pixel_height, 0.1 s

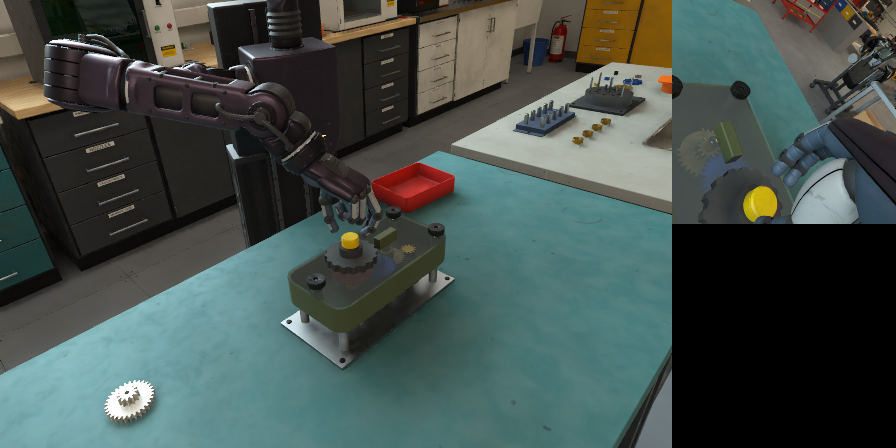R -2 358 600, 0 100 0, 98 0 -21, 33, tips 13 17 104, 20 62 105, 5 62 105, -8 34 56, -18 33 50. Camera 518, -3 51 86, 100 6 0

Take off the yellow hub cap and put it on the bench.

R350236143500500500491t500505500i500495500m500495500r500500500l500500500
